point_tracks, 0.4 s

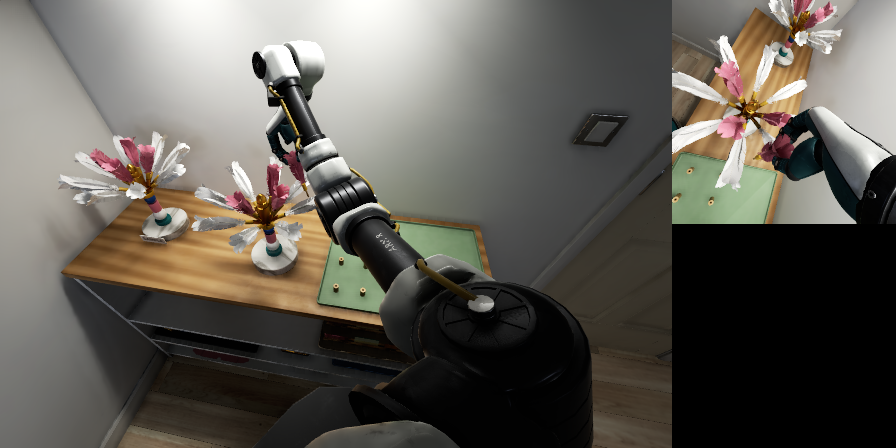R -109 -168 711, 28 75 60, -88 -6 48, 17, tips 15 29 124, 24 63 125, 6 59 125, -10 43 56, -22 42 51. Base. Head -46 46. Camera 1552, 0 -69 -72
0: (272.6, 110.1, 0.639)
1: (297.9, 156.6, 0.702)
2: (286.2, 157.3, 0.720)
3: (0.015, 0.029, 0.124)
4: (0.024, 0.063, 0.125)
5: (0.006, 0.059, 0.125)
6: (-0.010, 0.043, 0.056)
7: (-0.022, 0.042, 0.051)
base: (0.000, 0.000, 0.000)
head: (-0.798, 0.801)

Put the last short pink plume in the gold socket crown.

0: (240.5, 95.7, 0.612)
1: (267.7, 146.4, 0.671)
2: (262.8, 146.2, 0.686)
3: (0.015, 0.041, 0.121)
4: (0.022, 0.055, 0.123)
5: (0.006, 0.055, 0.123)
7: (-0.021, 0.041, 0.051)
